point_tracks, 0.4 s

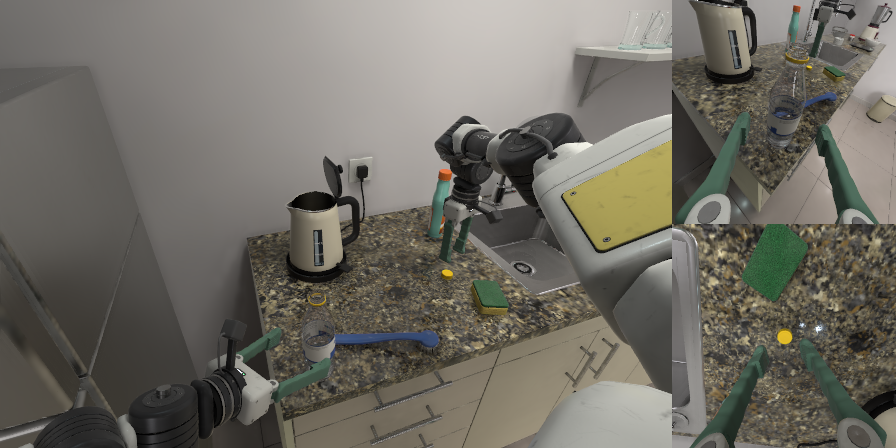R 318 75 921, 0 85 52, -77 33 -54, 49. L -70 232 607, 52 -3 85, 82 30 -49, 100. Camera 633, 0 -85 -53
0: (460.0, 212.3, 0.858)
1: (458.7, 245.9, 0.939)
2: (443.9, 255.4, 0.902)
10: (246.3, 380.1, 0.505)
11: (322.9, 368.9, 0.577)
12: (271.9, 336.1, 0.637)

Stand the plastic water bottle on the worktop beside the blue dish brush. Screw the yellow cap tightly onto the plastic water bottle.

0: (459.8, 214.7, 0.861)
1: (458.6, 248.0, 0.942)
2: (443.9, 257.5, 0.905)
10: (249.3, 378.7, 0.510)
11: (324.8, 367.9, 0.583)
12: (274.1, 335.4, 0.642)
